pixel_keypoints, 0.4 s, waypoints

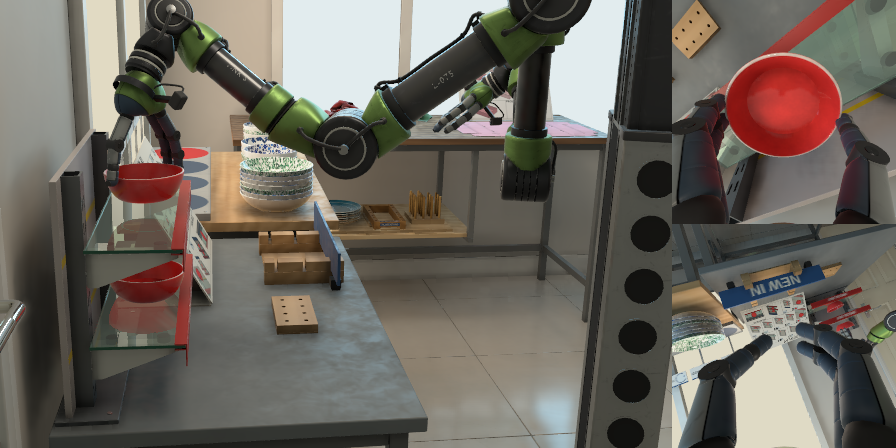R 249 -229 2002, -74 62 -25, 30 -3 -95, 26, tips 0 -22 146, 12 21 146, -12 21 146. L -306 -89 1372, -1 96 27, -53 22 -82, 120, tips 0 68 147, 12 -69 148, -12 -69 148. Base. Camera 591, 2 -96 -28

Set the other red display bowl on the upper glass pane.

R641307500602354498609350502t500500500i500500500m500500501 L303315503277437508333417499t500482504i500515504m500515504 B500500500
